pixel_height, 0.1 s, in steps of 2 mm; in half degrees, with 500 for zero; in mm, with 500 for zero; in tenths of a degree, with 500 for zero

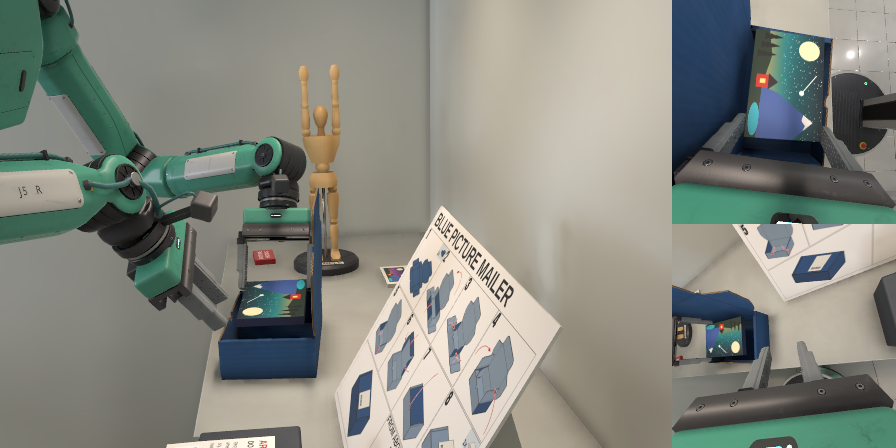R -160 329 881, 47 79 39, 8 40 -91, 36. L -112 402 1183, -4 88 -46, -100 -1 7, 101. Base. Camera 1266, -1 25 97, 100 3 0

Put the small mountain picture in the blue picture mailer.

R215306469500500500500 L275286428500500500495 B500500500
